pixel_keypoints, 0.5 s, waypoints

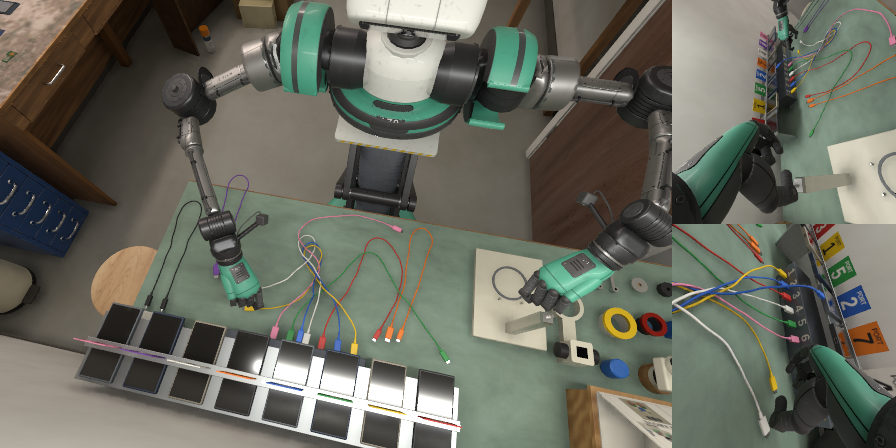R -226 178 862, -24 53 81, 60 74 -30, 23, tips 17 24 106, 15 80 114, 6 44 74, -10 40 66, -21 39 60. L 410 149 675, 9 71 70, 97 -21 9, 14, tips 17 -27 106, 17 -67 108, 7 -44 74, -10 -40 66, -21 -39 60. Base. Camera 909, 0 -42 -91

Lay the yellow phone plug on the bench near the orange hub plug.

R403599490409611501413630499t500493500i502486493m500500500r501500499l500500500 L727553501713606501695613500t500500500i500500500m500500500r501500500l500500499 B500500500
